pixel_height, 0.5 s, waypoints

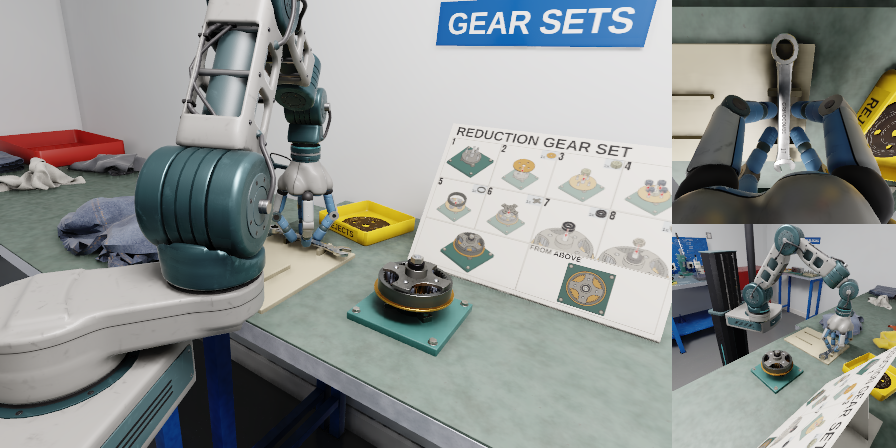R -53 336 812, 0 100 0, 99 0 16, 33, tips 0 -26 157, 26 0 157, 0 26 158, -26 0 158. Base. Camera 371, 1 36 93, 100 -4 0

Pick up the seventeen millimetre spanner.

R304233035500500500471t500508498i488500497m500488497r512500497 B500500500
